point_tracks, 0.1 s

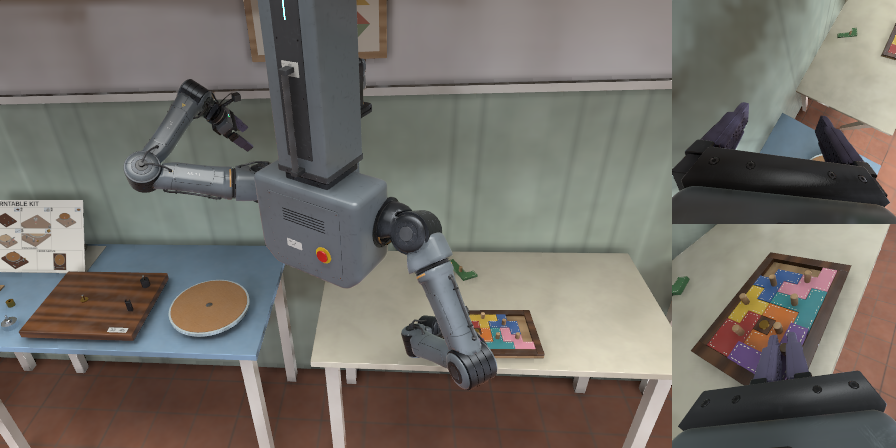R 434 364 1717, 72 26 65, 50 45 -74, 12. L -310 -298 1820, 56 40 73, 27 74 -62, 94. Base. Camera 1333, -6 -83 -55
0: (447.6, 330.8, 1.640)
1: (465.7, 332.7, 1.729)
2: (472.6, 338.7, 1.705)
10: (219.4, 116.9, 1.733)
11: (247.3, 146.9, 1.785)
12: (241.7, 125.7, 1.855)
base: (0.000, 0.000, 0.000)

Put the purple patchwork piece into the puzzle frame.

0: (447.5, 332.0, 1.642)
1: (466.9, 334.9, 1.727)
2: (471.2, 338.7, 1.712)
